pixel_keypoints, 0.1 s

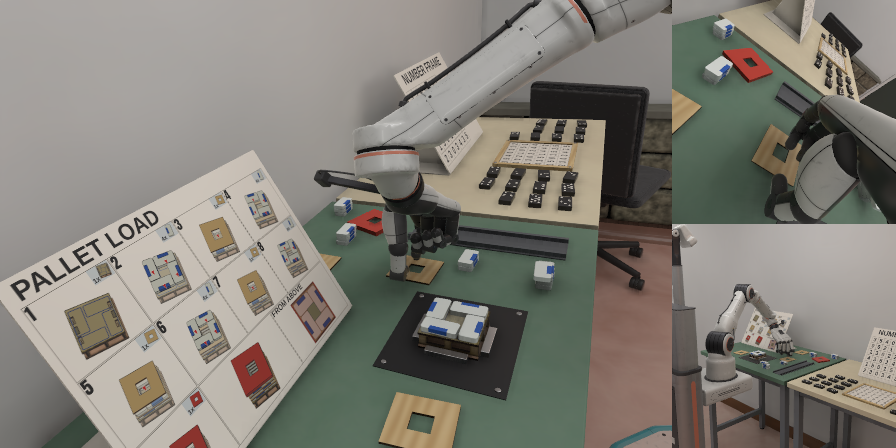R 134 78 904, 8 90 42, 48 -40 78, 25, tips 23 34 156, 23 99 157, 9 62 105, -14 57 94, -30 55 84. Base. Camera 483, -9 -90 -42

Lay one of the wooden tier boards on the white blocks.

R572474501569574503577558499t501503499i501496500m500500501r500500501l500499500 B500500500
